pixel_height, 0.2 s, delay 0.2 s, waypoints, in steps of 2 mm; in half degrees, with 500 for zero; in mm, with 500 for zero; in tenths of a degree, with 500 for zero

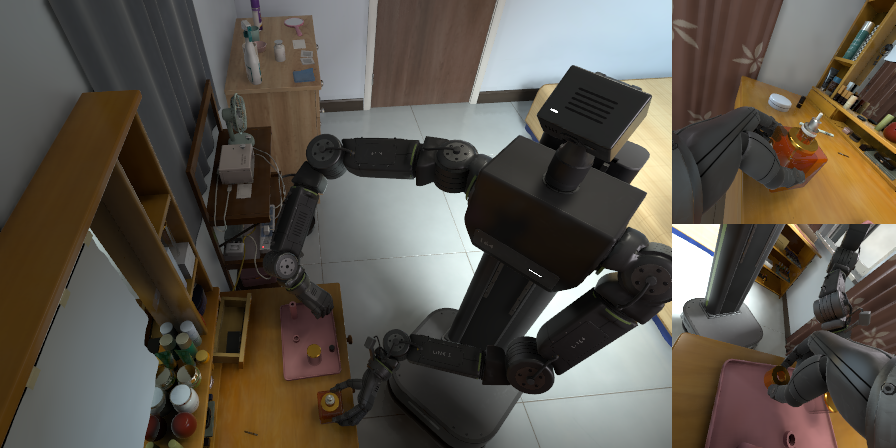R -48 990 555, -1 100 1, 92 2 -39, 13, tips 13 22 104, 12 57 105, 6 37 59, -9 34 53, -18 33 48. L -5 1010 315, -91 41 -12, -13 1 99, 52, tips 13 -10 105, 18 -75 107, 4 -74 106, -9 -75 102, -23 -72 92. Base. Camera 1805, 0 75 66, 100 0 0

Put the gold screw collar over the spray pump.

R323339426500508500488t501518494i503483494m500500496r500500497l500500497 L335403397500500500485t499459486i500513500m500521496r500507500l499498499 B500500500
